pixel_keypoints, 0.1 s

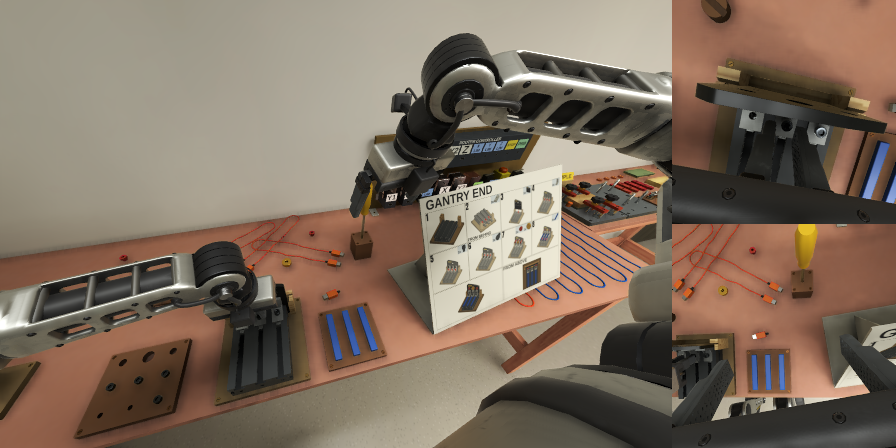R 88 -40 402, -15 49 86, 91 -26 31, 110. L -171 190 475, -5 61 79, 97 -15 18, 18. Base. Camera 540, 0 -76 -64

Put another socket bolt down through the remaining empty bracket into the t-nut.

R578388500 L384607417 B500500500
